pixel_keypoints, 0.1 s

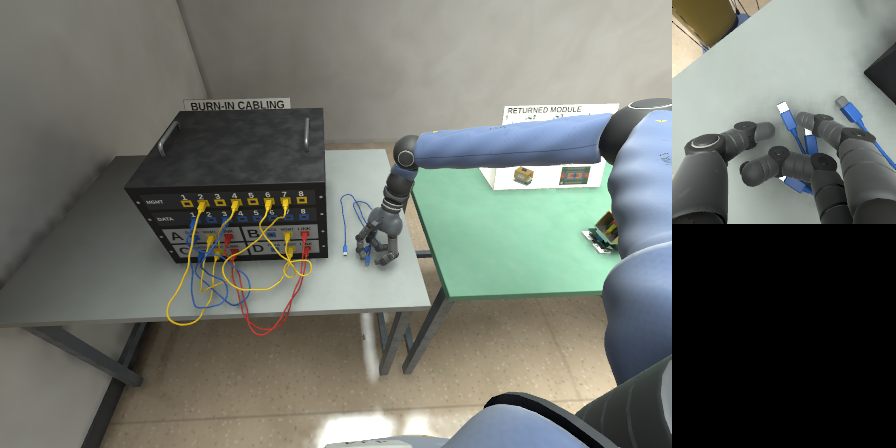R 118 107 935, -25 86 46, -73 -47 49, 0, tips 0 -23 169, 15 24 178, -15 -25 119. Base. Head -14 46. Camera 1570, 0 -69 -73

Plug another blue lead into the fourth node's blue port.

R548498507539548504532541509t500500500i500500500m500500500 B500500500 E500500
